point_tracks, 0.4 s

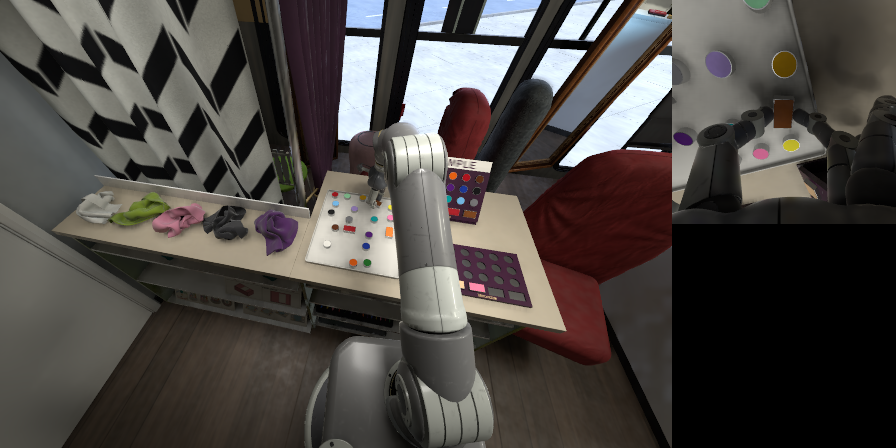R 172 -100 1021, 1 61 79, 56 -66 50, 25, tips 0 -26 176, 30 118 163, 0 22 178, -30 116 164. Base. Camera 772, 0 -62 -78
0: (379.5, 177.9, 0.926)
1: (373.1, 202.7, 1.010)
2: (378.2, 196.2, 1.032)
3: (0.000, -0.026, 0.176)
4: (0.030, 0.118, 0.163)
5: (0.000, 0.022, 0.178)
6: (-0.030, 0.116, 0.164)
base: (0.000, 0.000, 0.000)

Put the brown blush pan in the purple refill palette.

0: (388.0, 170.1, 0.860)
1: (381.4, 196.2, 0.947)
2: (384.6, 191.6, 0.963)
3: (0.000, -0.023, 0.176)
4: (0.030, 0.120, 0.162)
5: (0.000, 0.019, 0.177)
6: (-0.030, 0.119, 0.162)
